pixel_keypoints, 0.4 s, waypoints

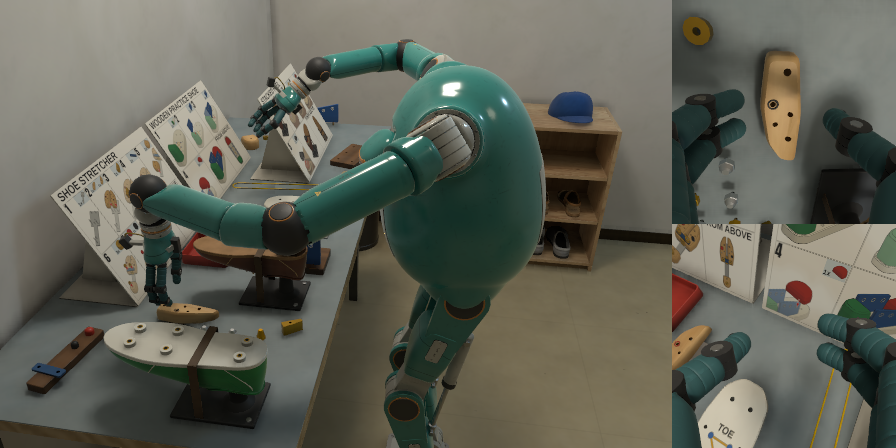R -219 -268 1775, -73 68 8, -34 -45 83, 47, tips 0 -33 145, 12 32 147, -12 32 146. L -352 137 1335, 3 83 55, 17 -55 82, 56, tips 0 37 146, 12 -36 146, -12 -36 146. Base. Camera 834, 0 -88 -48

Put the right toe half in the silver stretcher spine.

R452312500425364498419350502t500500500i500501500m500500500 L326558521343607521328644518t500500500i500500500m500500500 B500500500
